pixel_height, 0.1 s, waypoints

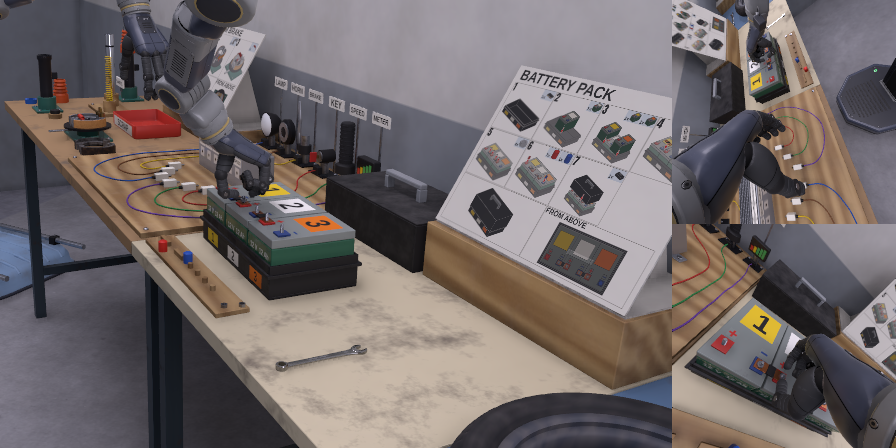R -138 425 1340, 0 100 0, 89 0 46, 7, tips 18 31 106, 18 63 108, 6 43 74, -10 41 65, -21 39 59. L -394 283 1646, -19 97 18, -69 -26 67, 85, tips 15 3 124, 21 -97 125, 4 -97 125, -12 -98 122, -27 -94 107. Base. Camera 534, 2 32 95, 100 -6 0

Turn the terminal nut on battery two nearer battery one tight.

R244200109500427500501t500500500i500500500m500500500r500500500l500500500 L136083251500500500501t500500499i500499500m500500500r500500500l499497499 B499501500
